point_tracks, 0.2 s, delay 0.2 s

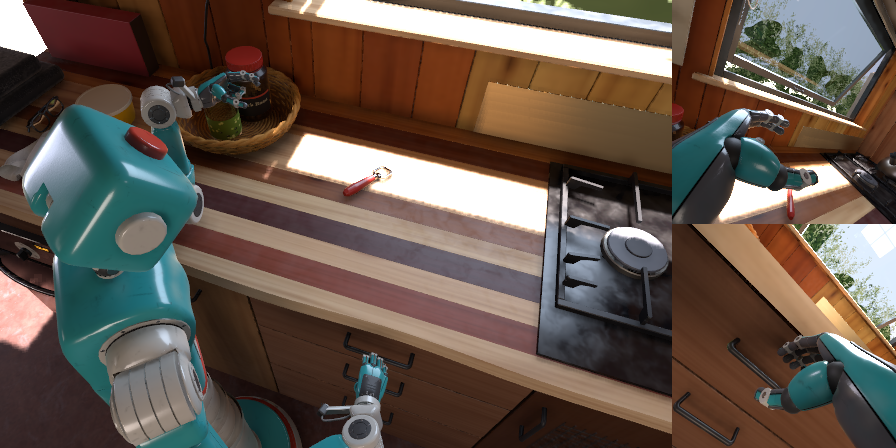R 51 281 829, -4 14 99, 30 -94 15, 38, tips 10 7 82, 14 55 83, 3 54 83, -8 54 80, -18 56 72. L -158 -239 794, 95 29 -8, -30 85 -43, 49, tips 10 -1 82, 16 -60 83, 4 -60 83, -7 -26 44, -14 -25 40. Camera 978, 0 -62 -78
0: (369.5, 385.1, 0.710)
1: (357.6, 386.2, 0.825)
2: (366.5, 355.9, 0.833)
3: (0.010, 0.007, 0.082)
4: (0.014, 0.055, 0.083)
5: (0.003, 0.054, 0.083)
6: (-0.008, 0.054, 0.080)
7: (-0.018, 0.056, 0.072)
10: (187.0, 74.1, 0.804)
11: (240.5, 105.6, 0.780)
12: (255.1, 78.0, 0.809)
13: (0.010, -0.001, 0.082)
14: (0.016, -0.060, 0.083)
15: (0.004, -0.060, 0.083)
16: (-0.007, -0.026, 0.044)
17: (-0.014, -0.025, 0.040)

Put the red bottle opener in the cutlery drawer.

0: (373.5, 375.7, 0.737)
1: (362.4, 374.6, 0.852)
2: (369.0, 352.2, 0.859)
3: (0.010, 0.011, 0.082)
4: (0.014, 0.050, 0.083)
5: (0.003, 0.050, 0.082)
6: (-0.008, 0.052, 0.080)
7: (-0.019, 0.053, 0.072)
10: (218.9, 86.6, 0.816)
11: (277.3, 119.0, 0.823)
12: (283.9, 97.7, 0.854)
13: (0.010, -0.012, 0.082)
14: (0.016, -0.055, 0.083)
15: (0.004, -0.054, 0.082)
16: (-0.007, -0.026, 0.043)
17: (-0.014, -0.026, 0.039)
